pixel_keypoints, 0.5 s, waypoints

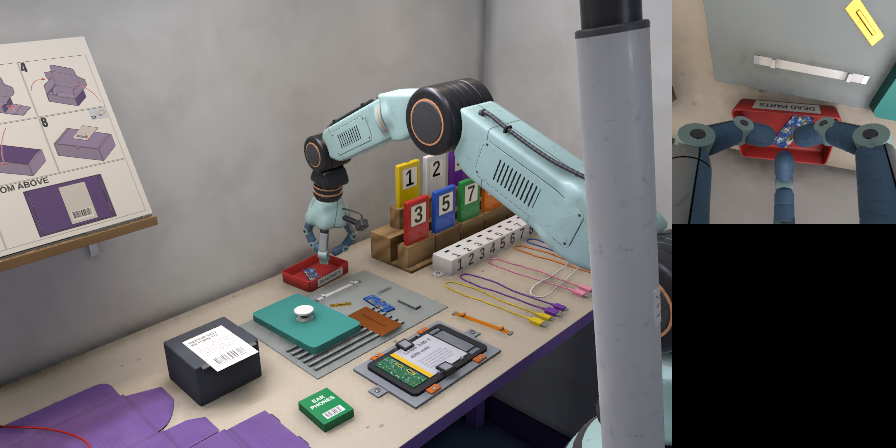R -19 69 1345, -1 85 52, -94 17 -31, 20, tips 0 -18 133, 15 9 133, -16 9 133. Base. Camera 1426, -5 -93 -37

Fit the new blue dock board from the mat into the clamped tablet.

R535499444545574438527584429t500500500i500500500m500500500
